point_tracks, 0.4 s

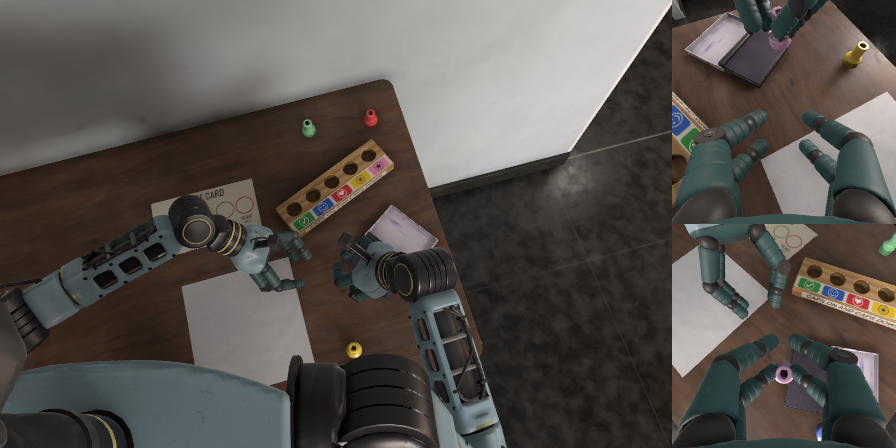R 25 74 947, -43 2 90, 51 -82 26, 9, tips 19 -13 131, 19 12 131, -19 13 129, -19 -14 129. L -74 82 1003, 69 39 61, -22 92 -34, 36, tips 19 26 131, 19 -25 131, -19 -25 131, -19 25 131. Base. Camera 998, -7 -35 -93
0: (385.2, 269.6, 0.839)
1: (345.5, 272.8, 0.943)
2: (353.9, 258.8, 0.951)
3: (0.019, -0.013, 0.131)
4: (0.019, 0.012, 0.131)
5: (-0.019, 0.013, 0.129)
6: (-0.019, -0.014, 0.129)
10: (242.0, 243.6, 0.930)
11: (290.5, 282.1, 0.993)
12: (298.0, 253.5, 1.012)
13: (0.019, 0.026, 0.131)
14: (0.019, -0.025, 0.131)
15: (-0.019, -0.025, 0.131)
16: (-0.019, 0.025, 0.131)
base: (0.000, 0.000, 0.000)

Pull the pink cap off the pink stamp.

0: (332.6, 254.0, 0.862)
1: (296.8, 270.7, 0.959)
2: (300.9, 255.3, 0.968)
5: (-0.019, -0.003, 0.122)
6: (-0.019, 0.003, 0.122)
10: (246.9, 245.1, 0.928)
11: (295.4, 283.3, 0.992)
12: (302.6, 254.4, 1.010)
14: (0.019, -0.026, 0.131)
15: (-0.019, -0.026, 0.131)
16: (-0.019, 0.026, 0.131)
